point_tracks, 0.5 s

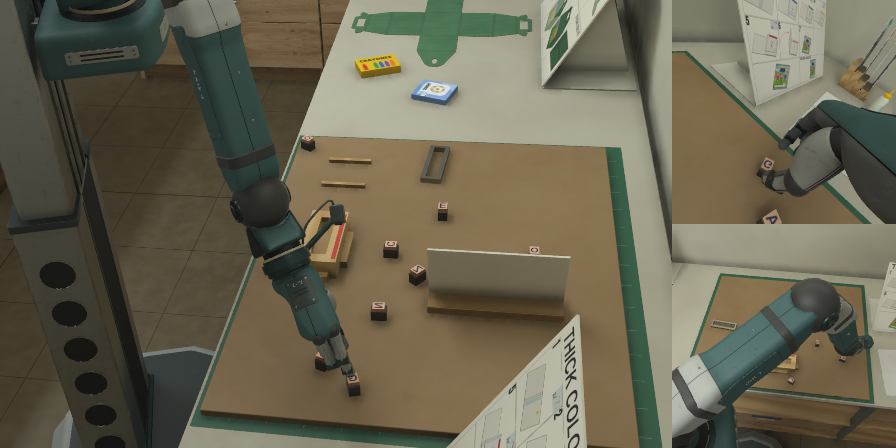R 12 177 1249, 38 71 59, 16 58 -80, 20, tips 15 22 124, 15 71 126, 6 43 74. Base. Camera 960, -6 -80 -59
0: (307.9, 295.8, 1.178)
1: (341.1, 344.7, 1.265)
2: (346.1, 365.6, 1.233)
3: (0.015, 0.022, 0.124)
4: (0.015, 0.071, 0.126)
5: (0.006, 0.043, 0.074)
base: (0.000, 0.000, 0.000)

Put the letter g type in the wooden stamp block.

0: (308.6, 303.3, 1.186)
1: (341.7, 351.3, 1.273)
2: (346.6, 372.4, 1.240)
3: (0.015, 0.022, 0.125)
4: (0.015, 0.072, 0.126)
5: (0.006, 0.044, 0.075)
